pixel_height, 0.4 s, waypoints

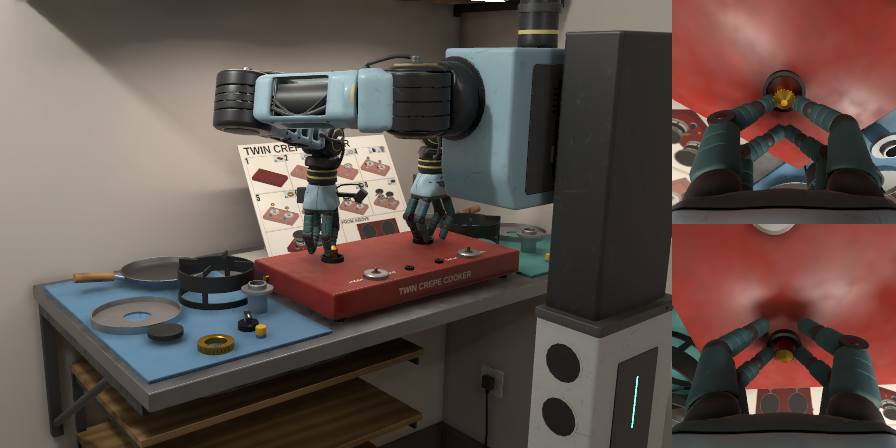R 207 378 1520, 0 100 0, -83 0 -56, 28, tips 19 -22 131, 19 22 131, -19 20 131, -19 -20 131. L -27 380 1390, -1 100 0, -21 0 -98, 11, tips 18 14 130, 19 -14 130, -19 -4 127, -19 6 127. Base. Camera 464, 0 23 97, 100 -1 0

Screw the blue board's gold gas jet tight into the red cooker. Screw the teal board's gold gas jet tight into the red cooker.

R431230086500395500501t500500500i500501501m500502501r500498500 L322247084500500500489t499483492i503528484m500518488r500481489 B500500500
